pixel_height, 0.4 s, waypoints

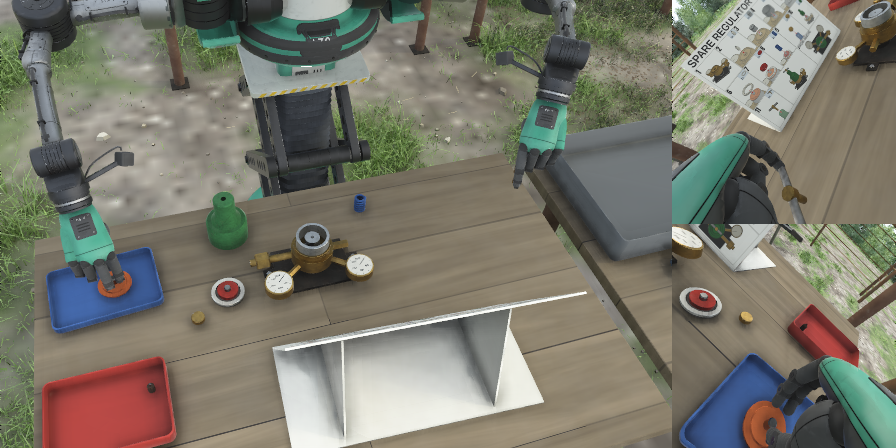R -363 935 664, 1 100 1, 45 1 -89, 20, tips 15 29 124, 24 64 125, 6 64 125, -10 40 67, -21 39 60. L 382 840 857, 0 100 1, 32 -1 95, 43, tips 15 -8 125, 15 -85 125, 6 -45 63, -10 -43 56, -22 -42 51. Base. Camera 982, 3 76 64, 100 -4 0

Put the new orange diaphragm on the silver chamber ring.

R111276029500500500499t500500500r500499499l500500500 L519167142500500500485t501487500i502512500m500500500r500500500l501501500 B500500500
